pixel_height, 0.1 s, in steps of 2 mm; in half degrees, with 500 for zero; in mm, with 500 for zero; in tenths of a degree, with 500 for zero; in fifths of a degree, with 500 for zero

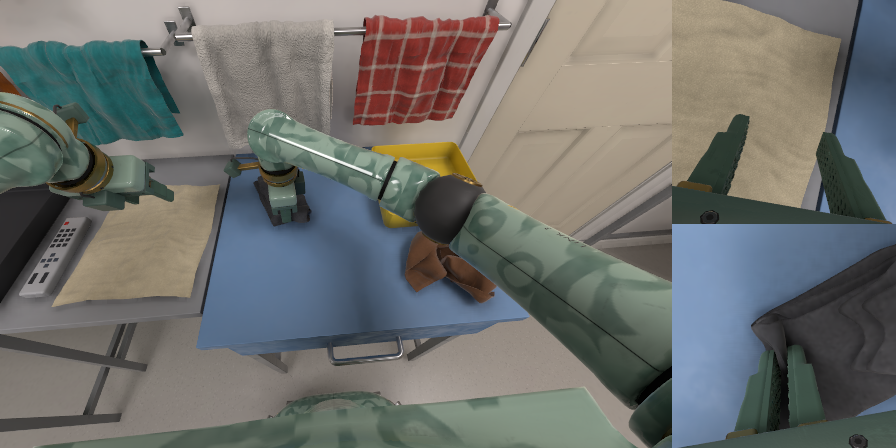R -113 463 350, -6 100 -1, -21 -1 98, 8. L -342 356 312, -4 90 43, 100 0 10, 52. Base. Head -5 55. Camera 1282, 0 82 57, 100 0 0

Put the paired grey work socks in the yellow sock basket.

R286214407500500500499 L149195463500500500500 B500500500
